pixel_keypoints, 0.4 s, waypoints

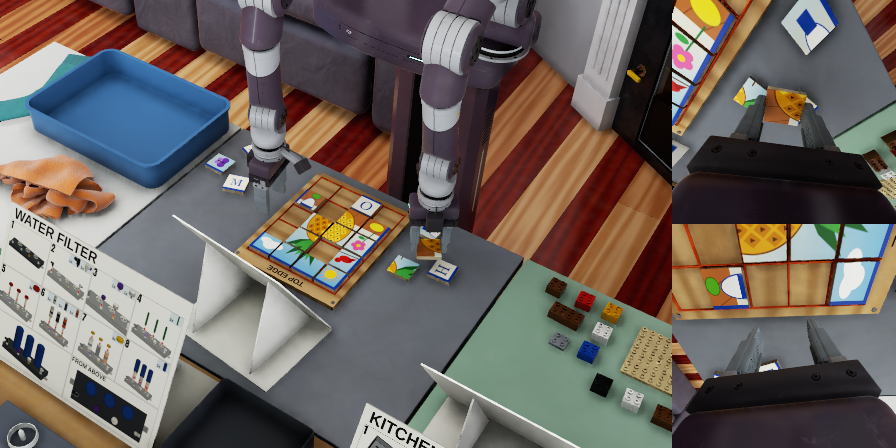R -140 -58 1958, -2 72 70, -42 62 -66, 62. L 190 41 1860, -2 72 70, 100 1 1, 50. Base. Camera 1389, 3 -71 -70

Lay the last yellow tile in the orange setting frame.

R411368524420414523406450523 L563440518571515510547493526 B500500500
